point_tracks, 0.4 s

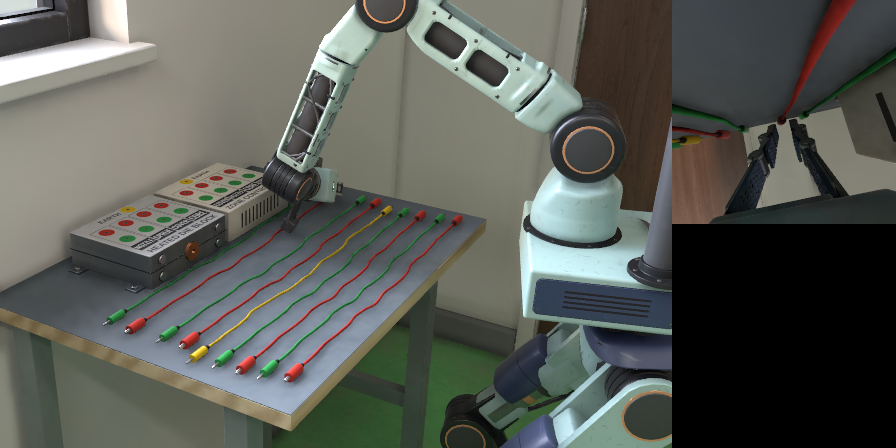R -15 -73 1682, 24 1 97, -96 -13 24, 23. Base. Camera 640, 3 -91 -40
0: (311.8, 183.3, 1.565)
1: (337.8, 188.1, 1.677)
2: (317.3, 185.5, 1.687)
base: (0.000, 0.000, 0.000)

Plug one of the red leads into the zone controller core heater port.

0: (311.8, 188.2, 1.569)
1: (337.7, 192.6, 1.681)
2: (317.3, 190.0, 1.691)
